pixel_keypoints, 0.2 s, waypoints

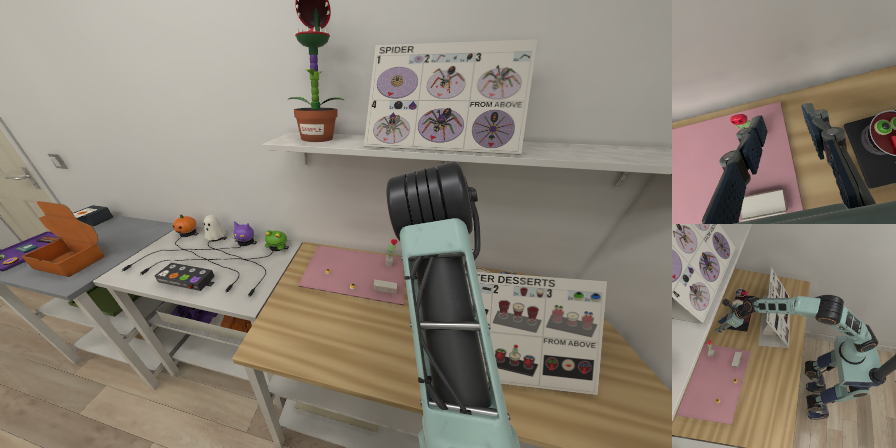R 309 53 869, 14 33 93, 98 12 -19, 48. Base. Head 5 31. Camera 697, 0 -86 -52

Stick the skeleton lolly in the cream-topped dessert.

R571500525557512523575515523 B500500500 E500499
